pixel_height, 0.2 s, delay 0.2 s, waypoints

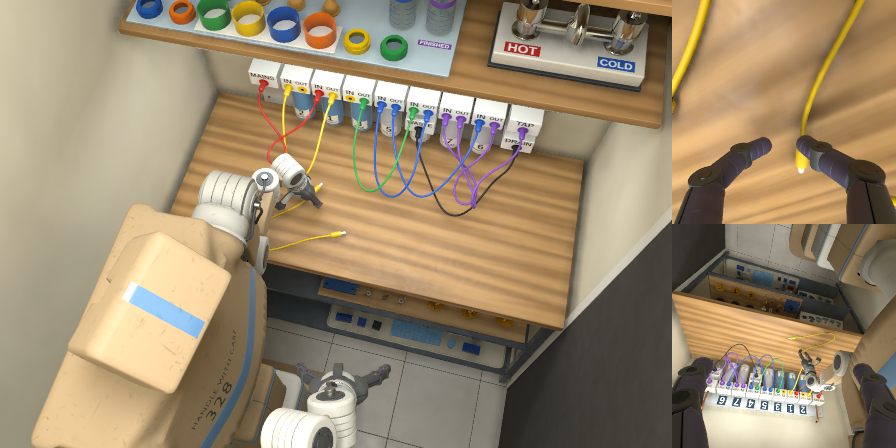R -51 1085 240, 2 87 49, -100 0 3, 126, tips 0 -74 146, 0 74 147. L -167 1581 838, 14 98 17, -75 -1 66, 22, tips 0 20 146, 0 -19 146. Base. Camera 1622, -5 90 43, 100 6 0

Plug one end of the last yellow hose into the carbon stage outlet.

R342368536500500500500t500500500i500500500 L313184036501504498499t500500499i500500500 B500500500
